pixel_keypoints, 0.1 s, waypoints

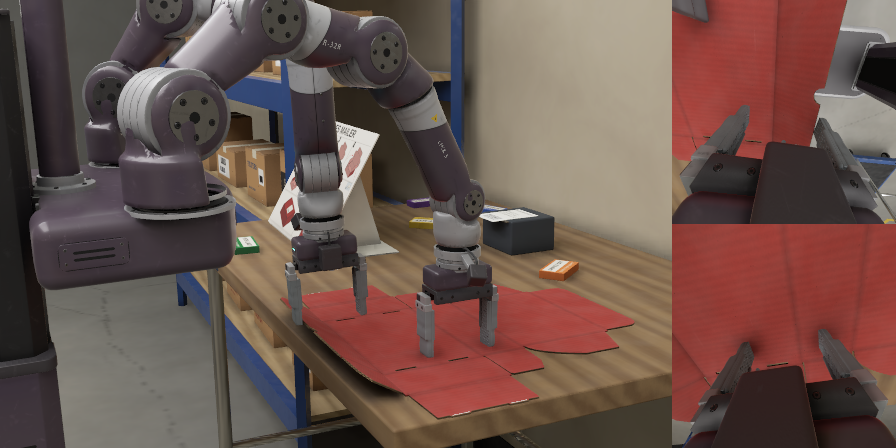R 186 181 1318, 3 97 23, 93 -11 34, 94. L -10 138 1367, 7 97 22, -96 13 -24, 94. Base. Camera 494, -3 -97 -23

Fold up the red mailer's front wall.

R618577501585698501651679502 L478551501450669501518651500 B500500500
